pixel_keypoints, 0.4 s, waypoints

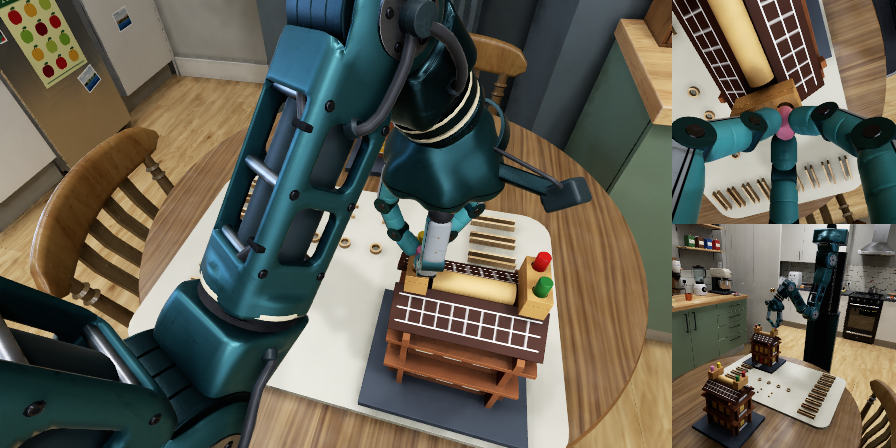R 88 25 391, 3 68 73, -92 31 -25, 7, tips 0 -11 151, 11 6 151, -10 6 151. Base. Camera 588, -5 -67 -74

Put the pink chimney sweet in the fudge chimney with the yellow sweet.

R603404527593540517576550521t500516491i479488486m521488485 B500500500
